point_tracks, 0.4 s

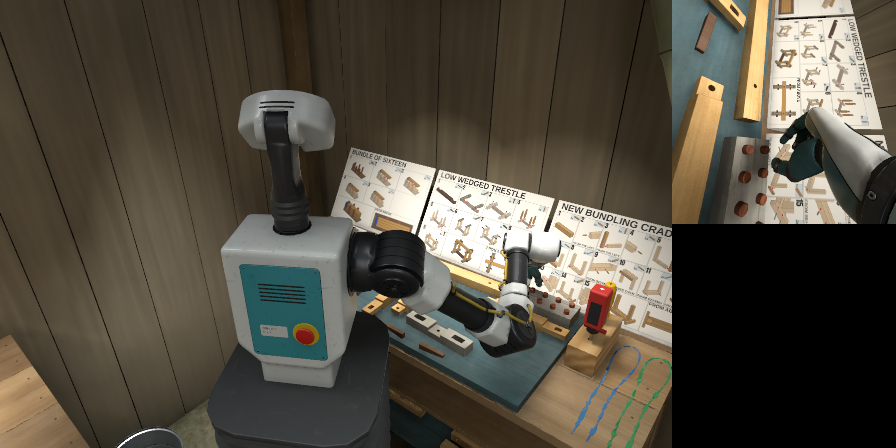R 575 160 1444, 47 72 51, -27 -44 86, 14, tips 15 26 125, 16 67 126, 6 43 75, -10 40 66, -22 40 59. Base. Camera 960, -7 -88 -47
0: (521.6, 249.5, 1.383)
1: (536.4, 281.2, 1.430)
2: (529.3, 275.1, 1.459)
3: (0.015, 0.026, 0.125)
4: (0.016, 0.067, 0.126)
5: (0.006, 0.043, 0.075)
6: (-0.010, 0.040, 0.066)
7: (-0.022, 0.040, 0.059)
base: (0.000, 0.000, 0.000)

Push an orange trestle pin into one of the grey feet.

0: (520.6, 258.9, 1.397)
1: (535.2, 290.0, 1.444)
2: (528.2, 283.8, 1.473)
4: (0.015, 0.067, 0.126)
5: (0.006, 0.044, 0.075)
7: (-0.021, 0.040, 0.059)
